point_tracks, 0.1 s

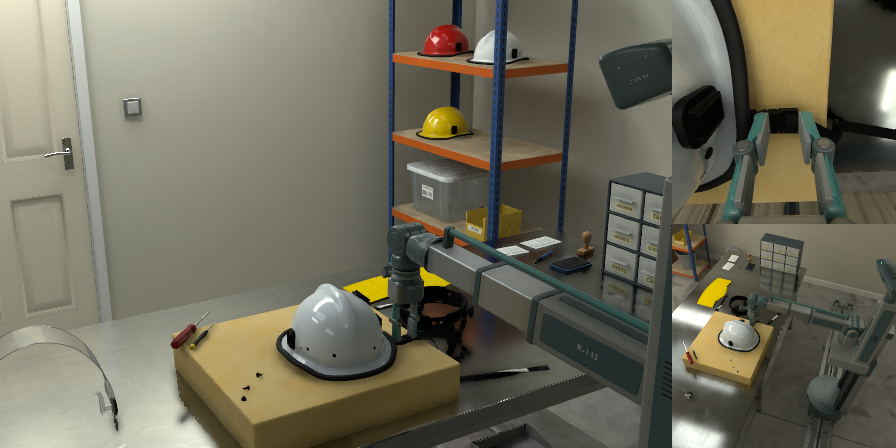R 158 252 1958, -1 96 29, 90 -12 43, 29. Camera 937, -2 -95 -30
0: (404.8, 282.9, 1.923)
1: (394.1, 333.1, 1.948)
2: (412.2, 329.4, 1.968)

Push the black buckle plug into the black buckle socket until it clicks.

0: (403.0, 286.3, 1.925)
1: (393.9, 336.2, 1.951)
2: (409.7, 332.8, 1.969)
